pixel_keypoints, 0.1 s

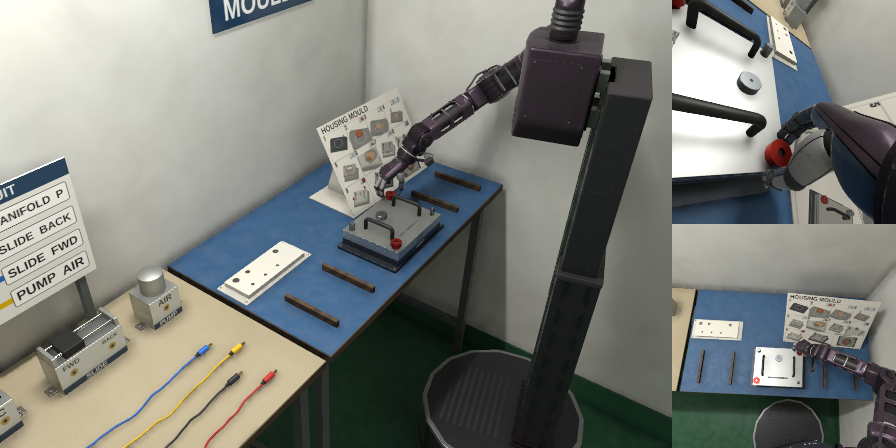R 169 -93 1884, 1 82 57, -94 20 -27, 41, tips 12 13 105, 20 66 105, 5 66 106, -9 34 56, -18 33 50. Base. Camera 1070, 0 -82 -57

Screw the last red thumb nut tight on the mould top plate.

R555403500560451499545456501t500505500i500495500m500494500r500500500l500500500 B500500500
